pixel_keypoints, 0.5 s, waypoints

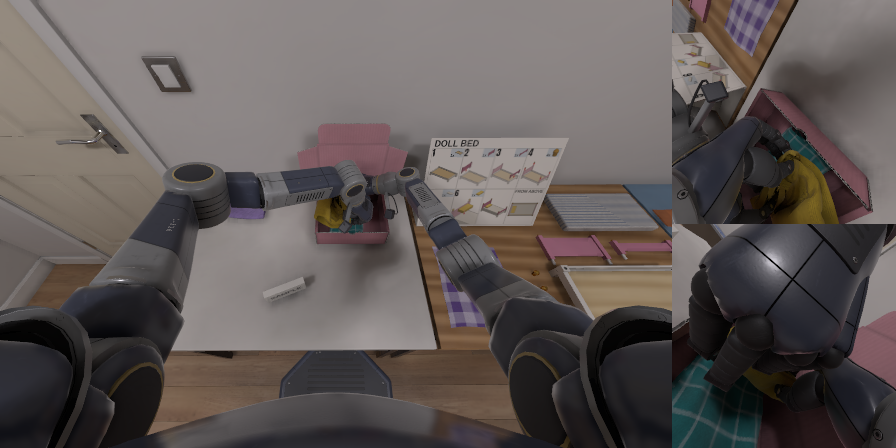R 19 -97 815, -45 21 87, -88 -26 -39, 3, tips 16 41 123, 23 59 125, 6 58 126, -10 43 56, -22 41 51. L 40 -18 755, -43 20 88, -89 -26 -37, 1, tips 16 -39 124, 23 -56 125, 5 -54 124, -10 -43 56, -22 -42 51. Base. Head 0 56. Camera 1487, 0 -56 -83

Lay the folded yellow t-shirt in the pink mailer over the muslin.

R524442505507460502505458507t503521491i498485495m499487494r500499500l501499501 L533478507511491508514493503t502476489i498512495m500510495r500500500l500500500 B500499500 E499500
